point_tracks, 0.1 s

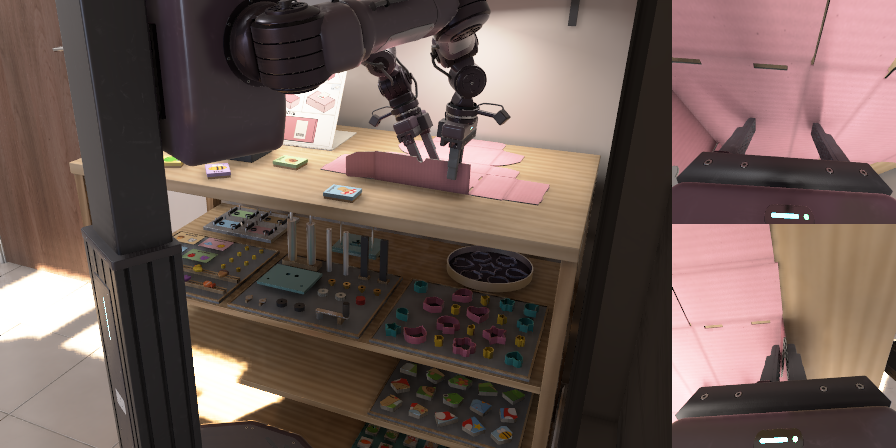R 260 -114 1398, -5 90 44, -46 37 -81, 10. L 226 -153 1559, 40 90 16, 48 -35 80, 80. Base. Camera 506, 0 -92 -40
0: (460.2, 119.0, 1.345)
1: (454.6, 169.4, 1.410)
2: (450.5, 173.6, 1.386)
10: (407.9, 116.0, 1.540)
11: (433.7, 155.7, 1.599)
12: (419.2, 166.8, 1.519)
base: (0.000, 0.000, 0.000)

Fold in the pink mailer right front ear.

0: (460.7, 119.4, 1.345)
1: (454.2, 170.5, 1.407)
2: (450.6, 174.0, 1.384)
10: (407.7, 119.3, 1.544)
11: (433.0, 158.8, 1.604)
12: (418.6, 170.2, 1.524)
